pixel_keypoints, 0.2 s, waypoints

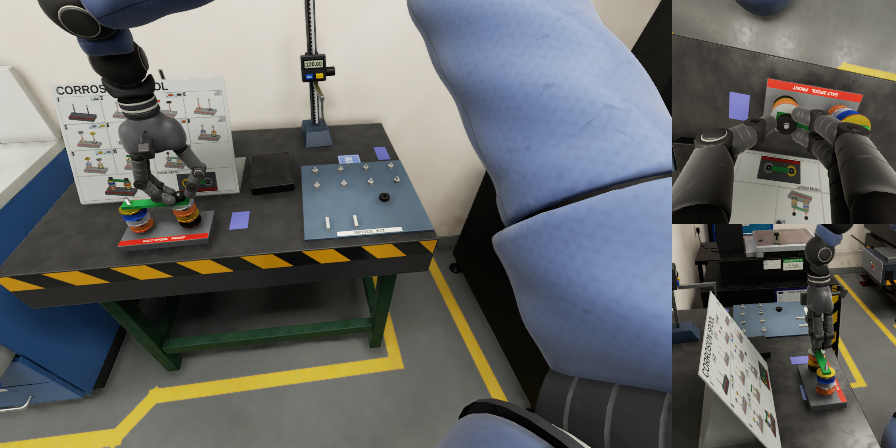R -345 -71 664, 0 72 69, -97 17 -17, 19, tips 0 -21 176, 15 19 177, -15 22 178. Base. Camera 531, 0 -72 -69

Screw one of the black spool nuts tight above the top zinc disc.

R321377501354449502332453501t500498500i500502500m500504501 B500500500
